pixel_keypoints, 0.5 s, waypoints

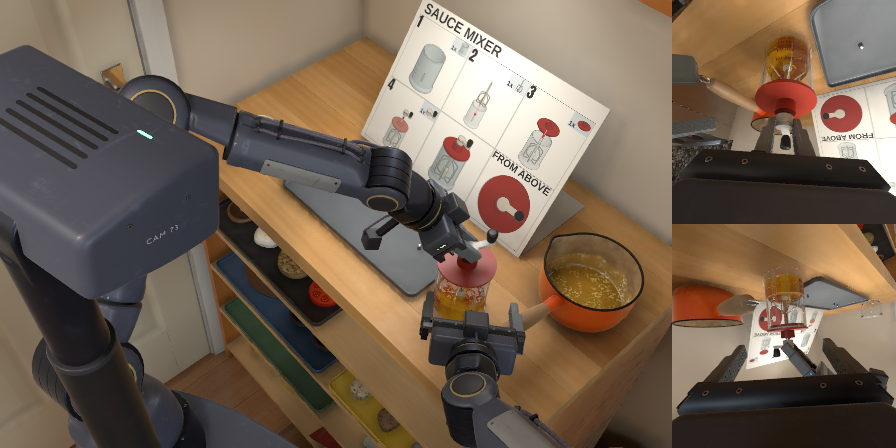R 197 120 1098, 15 -45 88, -99 -13 10, 110. L 204 35 1161, 62 43 66, -16 -75 64, 23. Base. Camera 1065, 0 -65 -76

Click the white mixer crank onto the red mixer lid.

R634697500 L589489508627533502631547515 B500500500
